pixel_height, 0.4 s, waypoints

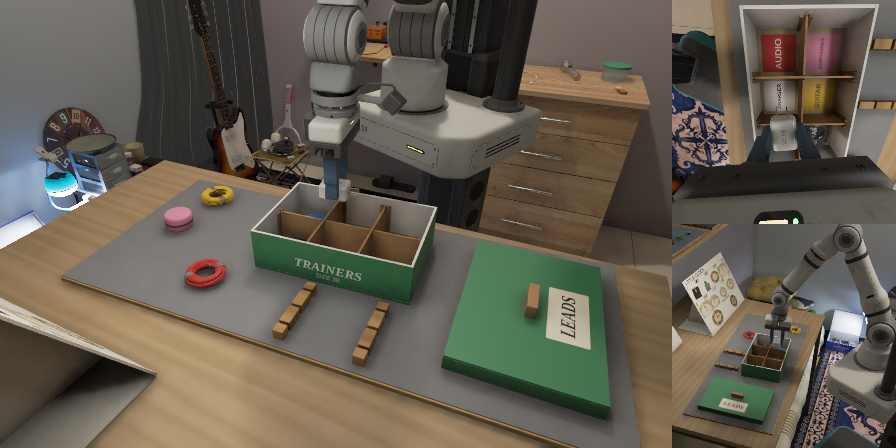R -2 342 642, 0 100 0, -29 0 -96, 33. Camera 456, 0 54 84, 100 1 0

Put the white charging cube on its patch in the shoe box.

R352186112500509500495
